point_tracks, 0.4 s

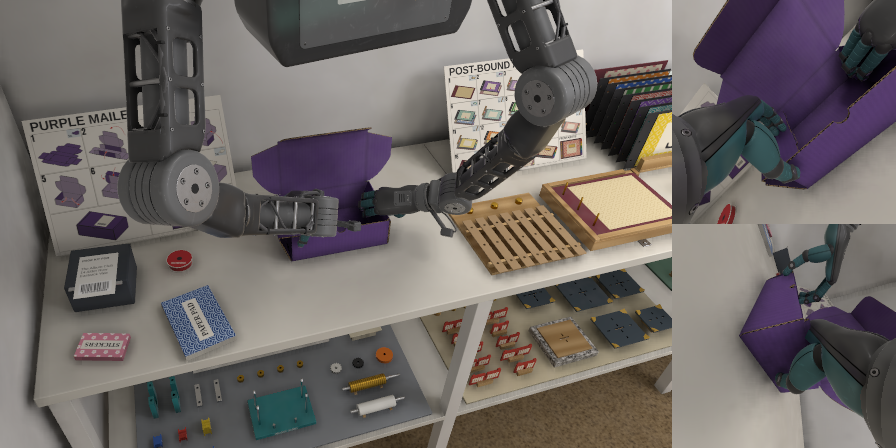R 94 -26 1367, -36 16 92, -93 -7 -36, 17, tips 14 35 123, 21 66 125, 4 68 124, -13 68 122. L -81 6 1251, -24 55 80, 15 83 -53, 63, tips 14 -8 125, 20 -85 126, 4 -86 125, -13 -78 122. Base. Camera 908, 3 -75 -66
0: (396.6, 202.4, 1.257)
1: (380.6, 212.8, 1.374)
2: (366.9, 211.6, 1.361)
3: (0.014, 0.035, 0.123)
4: (0.021, 0.066, 0.125)
5: (0.004, 0.068, 0.124)
6: (-0.013, 0.068, 0.122)
10: (309.8, 193.7, 1.156)
11: (300.9, 241.7, 1.229)
12: (296.5, 210.7, 1.273)
13: (0.014, -0.008, 0.125)
14: (0.020, -0.085, 0.126)
15: (0.004, -0.086, 0.125)
16: (-0.013, -0.078, 0.122)
base: (0.000, 0.000, 0.000)

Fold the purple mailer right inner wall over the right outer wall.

0: (395.2, 207.1, 1.260)
1: (376.8, 213.9, 1.375)
2: (369.3, 213.4, 1.368)
3: (0.021, 0.057, 0.114)
4: (0.020, 0.051, 0.120)
5: (0.004, 0.062, 0.122)
6: (-0.013, 0.061, 0.120)
10: (312.4, 194.5, 1.164)
11: (301.9, 241.0, 1.236)
12: (298.3, 216.7, 1.274)
13: (0.015, -0.015, 0.125)
14: (0.021, -0.078, 0.126)
15: (0.004, -0.081, 0.125)
16: (-0.013, -0.077, 0.122)
